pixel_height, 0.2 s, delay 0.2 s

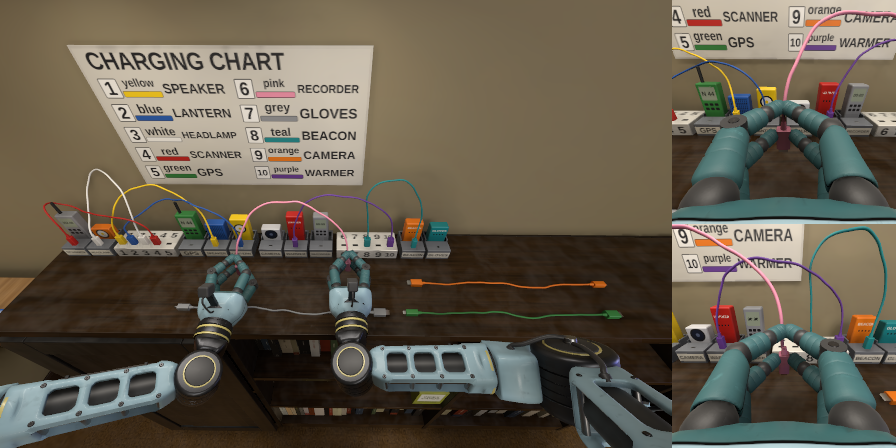R 28 469 379, 0 -1 100, 100 0 0, 0, tips 19 -3 131, 19 6 132, -19 11 131, -19 -11 131. L -215 463 363, 0 0 100, 100 1 0, 0, tips 18 3 131, 19 -6 132, -19 -13 131, -19 13 131. Base. Head 0 43. Camera 573, 0 68 73, 100 0 0

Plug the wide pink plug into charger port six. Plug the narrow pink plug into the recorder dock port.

R318241090503500499500t500528480i500459465m500461470r500539470 L235265109500500500501t500472480i500540466m500540471r500460471 B500500500 E500500
